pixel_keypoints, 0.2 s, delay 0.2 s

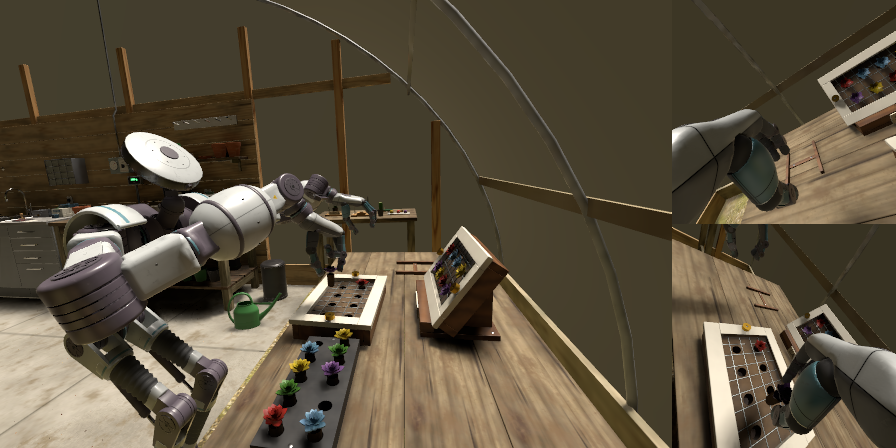R -17 124 902, 12 99 5, 89 -13 44, 24, tips 21 27 153, 22 89 155, 9 54 86. L 111 10 1288, 40 91 15, -92 38 11, 50, tips 21 -23 154, 33 -93 154, 9 -93 154. Base. Camera 445, -6 -98 -18

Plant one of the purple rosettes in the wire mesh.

R495493601495551603505548598t500503500i500497500m500500500 L515462500517508501535496499t500500500i500500500m500499500 B500500500
